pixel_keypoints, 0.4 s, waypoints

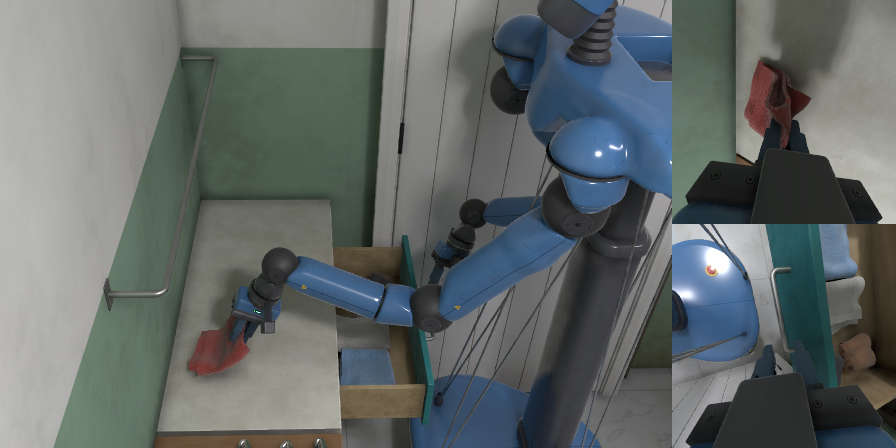R 265 169 1861, -37 87 32, -92 -29 -26, 28. L -212 245 1570, -44 72 54, 90 33 30, 14. Base. Camera 2014, 2 -79 -62

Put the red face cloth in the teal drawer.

R619536500608599500592591500 L433565464417623466405620466 B500500500
